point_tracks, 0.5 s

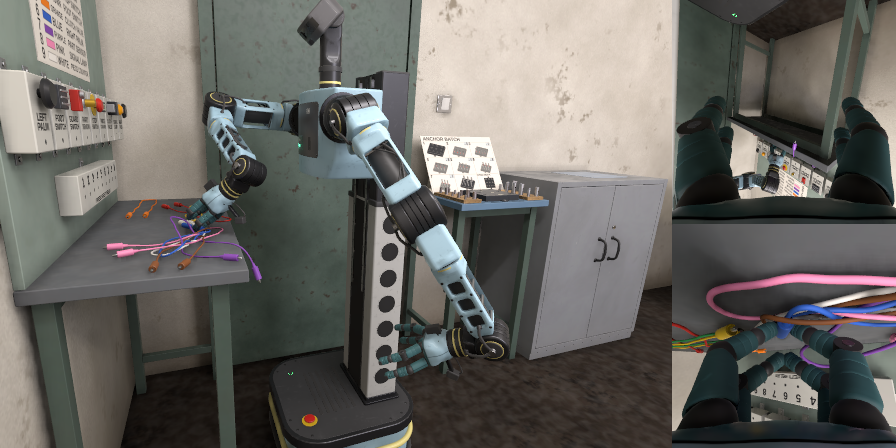R -383 -6 1048, -74 58 34, -26 22 -94, 9, tips 18 -13 130, 19 13 130, -19 6 127, -19 -6 127. L 139 295 900, -84 26 48, -39 33 -86, 112, tips 19 66 131, 19 -66 131, -19 -66 131, -19 66 131. Base. Camera 1101, 2 -97 -24
0: (223.0, 194.1, 1.008)
1: (198.0, 219.6, 1.062)
2: (191.5, 221.9, 1.034)
3: (0.018, -0.013, 0.130)
4: (0.019, 0.013, 0.130)
5: (-0.019, 0.006, 0.127)
6: (-0.019, -0.006, 0.127)
10: (443.9, 343.1, 0.843)
11: (386.4, 367.1, 0.844)
12: (401.1, 332.7, 0.957)
13: (0.019, 0.066, 0.131)
14: (0.019, -0.066, 0.131)
15: (-0.019, -0.066, 0.131)
16: (-0.019, 0.066, 0.131)
base: (0.000, 0.000, 0.000)

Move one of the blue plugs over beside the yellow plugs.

0: (223.0, 196.1, 1.010)
1: (197.1, 222.0, 1.060)
2: (192.7, 223.6, 1.041)
3: (0.018, 0.009, 0.118)
4: (0.019, -0.020, 0.109)
5: (-0.019, -0.019, 0.111)
6: (-0.019, 0.019, 0.111)
10: (444.0, 343.2, 0.842)
11: (386.5, 367.2, 0.844)
12: (401.1, 332.8, 0.957)
